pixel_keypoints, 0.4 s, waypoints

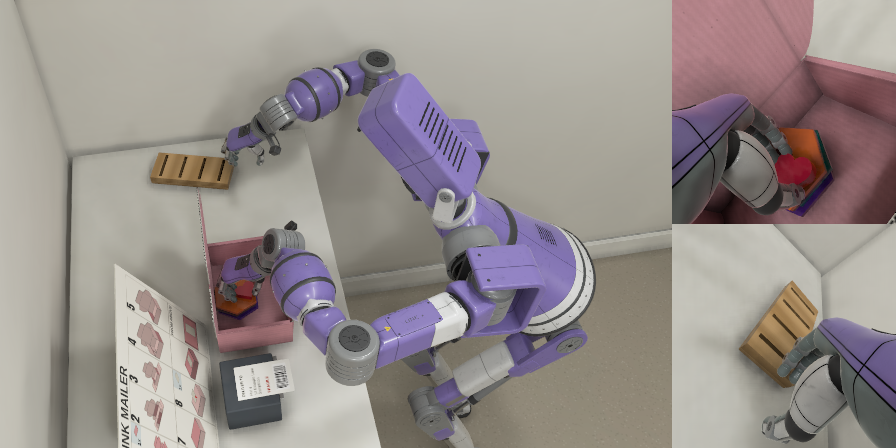R -226 -160 2107, 7 46 88, -99 -5 10, 47, tips 15 16 124, 21 77 126, 4 78 125, -12 78 122. L -206 148 1858, 1 65 76, 99 12 -11, 32, tips 16 -23 124, 21 -71 126, 4 -69 125, -13 -63 122. Base. Camera 1559, 1 -65 -76

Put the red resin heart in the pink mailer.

R401382513419421513399419512t501503500i500497499m500497500r500497500 L403546499420598499395593499t500502500i500498500m500496500r500497500
